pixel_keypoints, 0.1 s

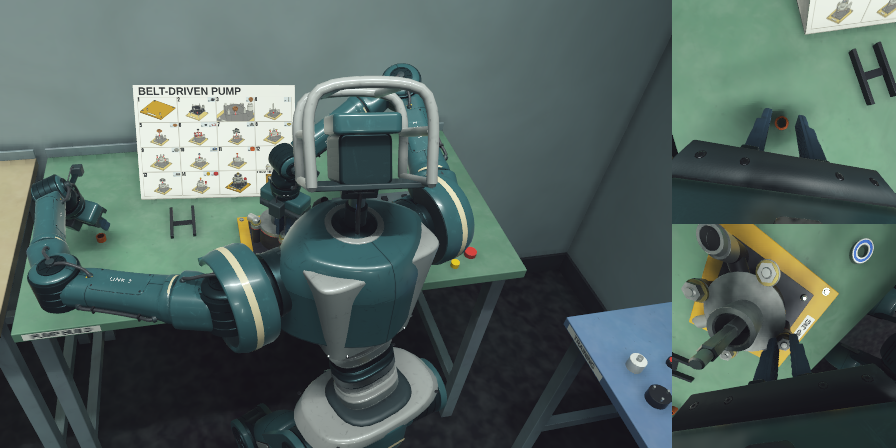R -123 16 1416, -8 73 68, 85 40 -33, 16. L -586 -2 1451, 9 31 95, 95 25 -17, 34. Base. Camera 1082, 7 -73 -68

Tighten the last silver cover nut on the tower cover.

R449451500443505499453512500 L237472500272501500252493500 B500500500
